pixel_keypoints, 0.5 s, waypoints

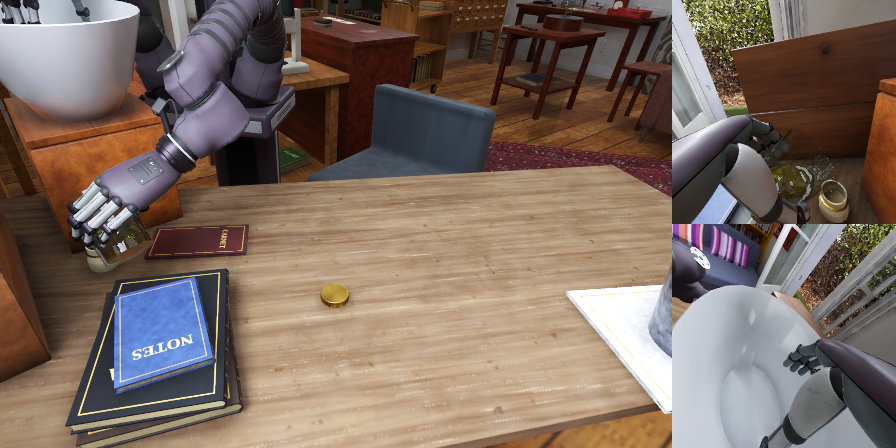R -494 -355 735, -3 83 56, -18 55 -82, 114, tips 15 -24 137, 21 109 141, 4 109 141, -13 110 136, -28 111 118. L -364 -4 655, -55 64 54, 48 -29 83, 75, tips 15 2 140, 21 -88 140, 4 -89 141, -13 -88 136, -28 -85 120. Camera 503, 3 -83 -56

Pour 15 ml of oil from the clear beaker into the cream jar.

R204114500 L369419510344455500306479518t501465497i499522497m500510499r501505500l500500500
